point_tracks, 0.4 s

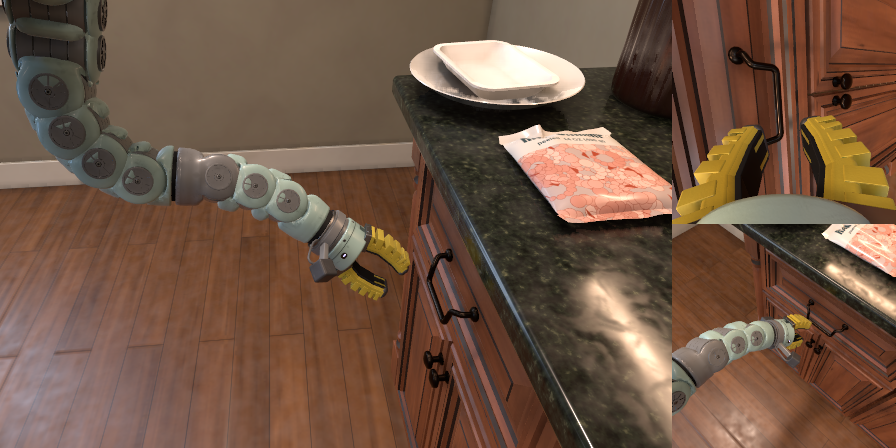R 77 74 750, 80 56 21, -60 72 35, 29. Camera 1274, 0 -80 -60
0: (321.1, 227.8, 0.724)
1: (398.6, 261.9, 0.741)
2: (377.4, 285.0, 0.758)

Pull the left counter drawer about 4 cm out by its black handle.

0: (327.6, 234.2, 0.711)
1: (407.0, 264.6, 0.732)
2: (386.8, 285.8, 0.753)
